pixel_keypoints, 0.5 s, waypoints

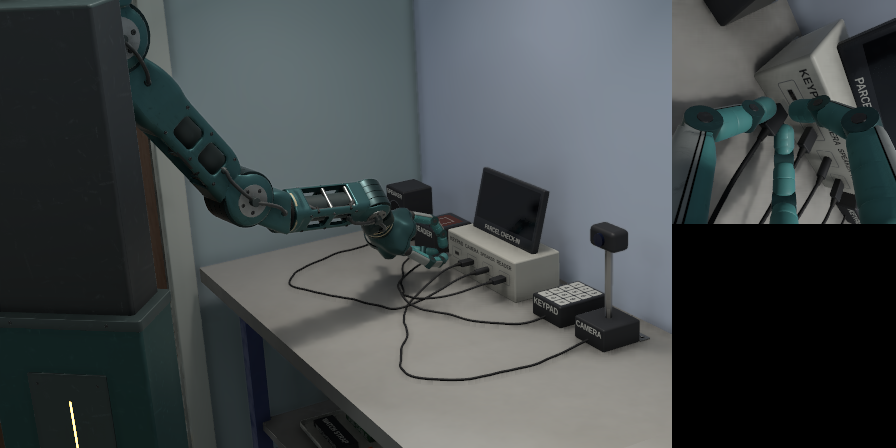R 194 50 2126, 79 30 54, 61 -25 -75, 15, tips 0 -17 152, 12 7 150, -15 9 152. Base. Camera 799, -7 -94 -32

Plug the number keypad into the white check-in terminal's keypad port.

R560505504604537500611533505t500511495i492495495m514492493
